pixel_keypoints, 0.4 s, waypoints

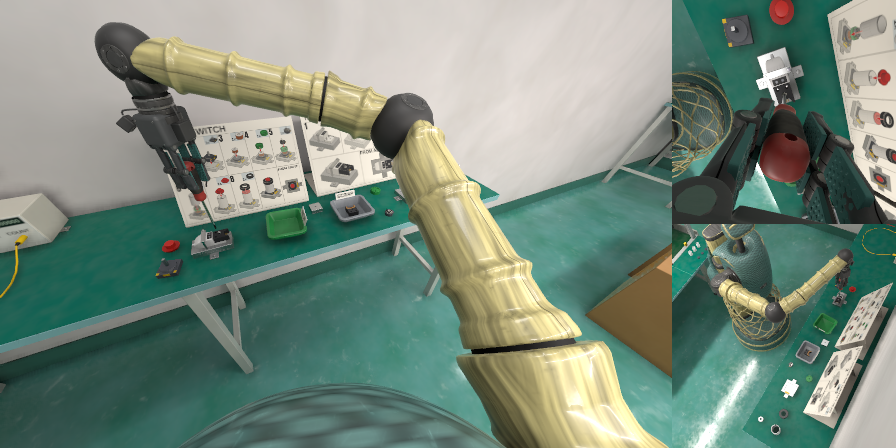R -343 -111 532, 1 75 66, 21 -65 73, 31. Head -6 41. Camera 496, 0 -75 -66

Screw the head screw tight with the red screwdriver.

R333354507355434528361429485 E501500
